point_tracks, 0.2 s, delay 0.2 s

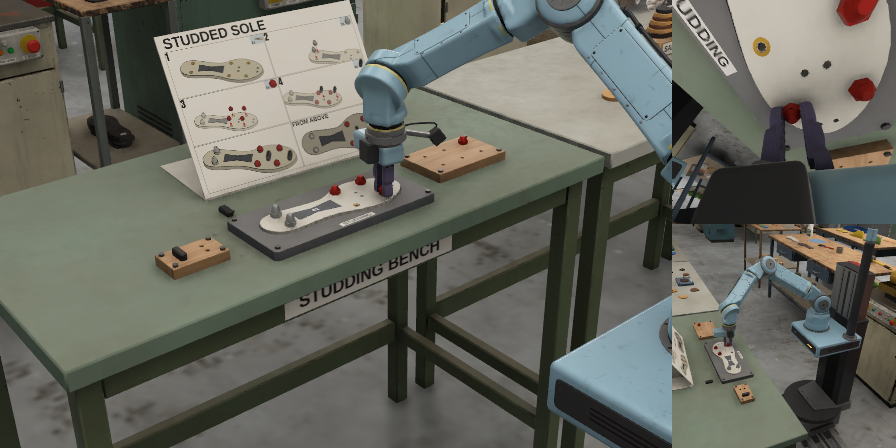R 85 -61 1641, 3 89 46, -47 -39 79, 15. Base. Camera 1608, -3 -89 -45
0: (384.6, 121.7, 1.587)
1: (390.1, 191.1, 1.627)
2: (379.5, 183.7, 1.655)
base: (0.000, 0.000, 0.000)

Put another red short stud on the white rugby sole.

0: (380.8, 122.3, 1.586)
1: (379.3, 190.3, 1.633)
2: (383.1, 185.6, 1.649)
